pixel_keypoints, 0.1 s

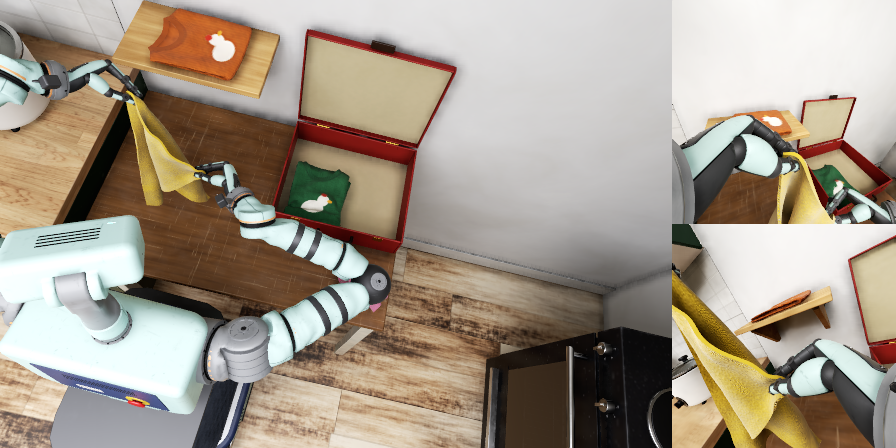R -314 -119 1019, -95 -12 29, 23 -89 40, 0, tips 13 33 106, 19 45 106, 2 40 106. L -391 -246 851, 66 44 60, -23 89 -40, 0, tips 13 -32 105, 19 -45 106, 3 -42 105. Base. Camera 2036, 12 -38 -92

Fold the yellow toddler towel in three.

R412424478366427488369417488t504536481i496476488m503488493 L228248494291318496295306496t504465481i496524487m501509494 B500500500
